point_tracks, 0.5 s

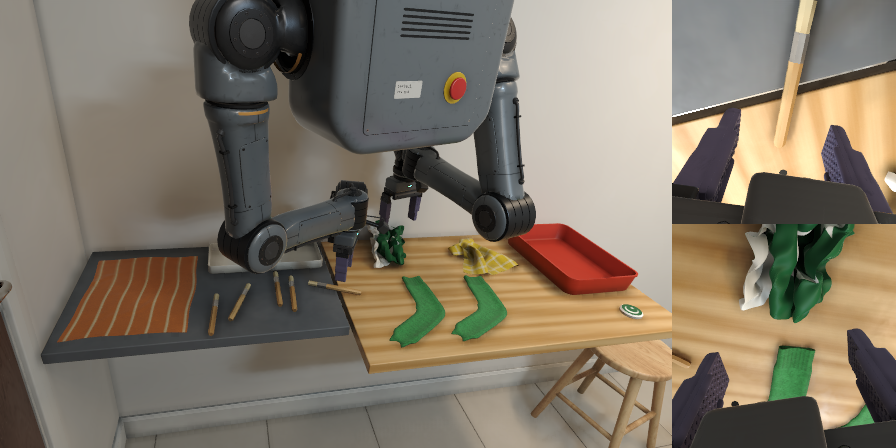R 177 -16 1246, -7 89 44, 84 -18 51, 94. L 20 117 1146, -8 89 45, 22 -42 88, 65. Base. Camera 687, 8 -89 -45
0: (403.6, 177.6, 1.193)
1: (381.6, 220.9, 1.217)
2: (412.6, 213.8, 1.275)
10: (346.9, 227.1, 1.092)
11: (346.0, 259.8, 1.183)
12: (339.2, 276.6, 1.109)
base: (0.000, 0.000, 0.000)

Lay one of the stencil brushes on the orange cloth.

0: (403.5, 177.5, 1.193)
1: (381.6, 220.8, 1.218)
2: (412.5, 213.8, 1.276)
10: (345.0, 231.0, 1.098)
11: (343.0, 266.2, 1.175)
12: (338.9, 276.9, 1.128)
